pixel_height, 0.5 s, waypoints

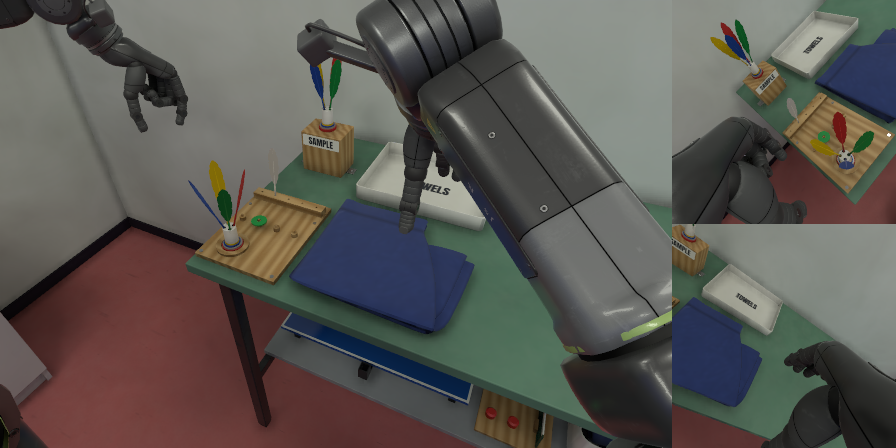R 101 276 379, 0 100 0, 54 0 84, 96, tips 15 -12 123, 21 106 124, 4 106 125, -13 107 122, -28 104 102. L -307 330 676, -1 97 -23, -71 -17 -68, 32, tips 15 -14 125, 15 -79 126, 6 -44 74, -10 -40 66, -21 -39 59. Base. Camera 608, -1 64 76, 100 1 0

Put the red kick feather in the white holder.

R428192332500500500500 L135110294507491501499t500499500i500501500m500500499r500500500l501500499 B500500500
